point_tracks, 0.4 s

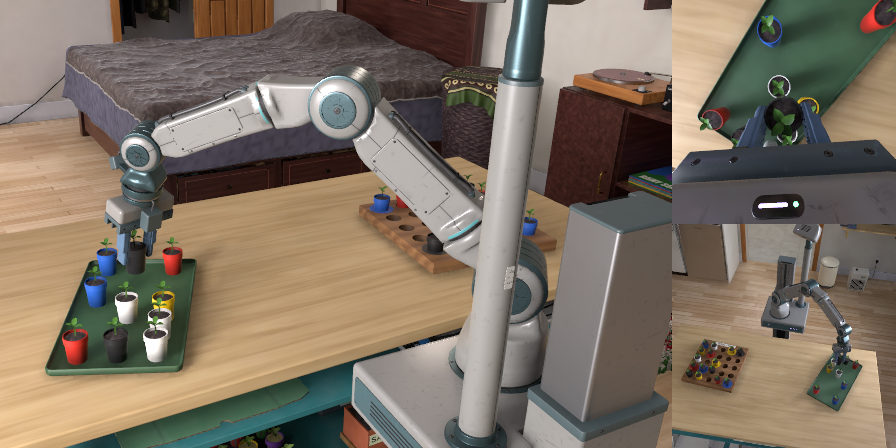R -365 52 1419, -22 81 54, 68 -27 69, 40. Base. Camera 779, 3 -92 -40
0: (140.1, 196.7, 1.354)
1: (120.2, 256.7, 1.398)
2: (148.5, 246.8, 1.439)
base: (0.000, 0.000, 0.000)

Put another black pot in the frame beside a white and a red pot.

0: (194.1, 184.7, 1.408)
1: (176.7, 240.9, 1.461)
2: (200.3, 234.5, 1.490)
